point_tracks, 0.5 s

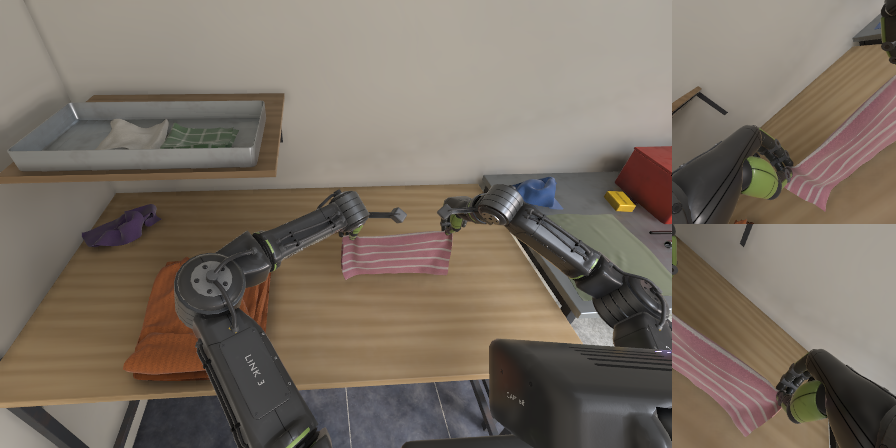R 286 18 917, -3 67 74, -15 -73 66, 0, tips 15 46 121, 19 58 125, 4 54 124, -13 52 122, -27 53 109. L 41 29 899, -1 67 75, -4 74 -67, 0, tips 15 -45 122, 22 -57 125, 5 -55 125, -13 -50 121, -27 -53 110. Base. Camera 777, 1 -76 -65
0: (460.4, 195.9, 0.828)
1: (448.1, 233.0, 0.910)
2: (445.3, 227.1, 0.924)
3: (0.015, 0.046, 0.121)
4: (0.019, 0.058, 0.125)
5: (0.004, 0.054, 0.124)
6: (-0.013, 0.052, 0.122)
7: (-0.027, 0.053, 0.109)
10: (353.4, 200.3, 0.809)
11: (351.2, 237.6, 0.892)
12: (351.3, 231.5, 0.905)
13: (0.015, -0.045, 0.122)
14: (0.022, -0.057, 0.125)
15: (0.005, -0.055, 0.125)
16: (-0.013, -0.050, 0.121)
17: (-0.027, -0.053, 0.110)
base: (0.000, 0.000, 0.000)

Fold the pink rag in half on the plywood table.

0: (460.6, 195.7, 0.828)
1: (448.1, 232.7, 0.910)
2: (445.3, 226.9, 0.924)
3: (0.018, 0.067, 0.110)
4: (0.020, 0.041, 0.119)
5: (0.004, 0.049, 0.121)
7: (-0.027, 0.054, 0.109)
10: (353.4, 200.3, 0.810)
11: (351.0, 237.4, 0.893)
12: (351.1, 231.3, 0.906)
13: (0.019, -0.068, 0.110)
14: (0.020, -0.040, 0.118)
15: (0.005, -0.048, 0.122)
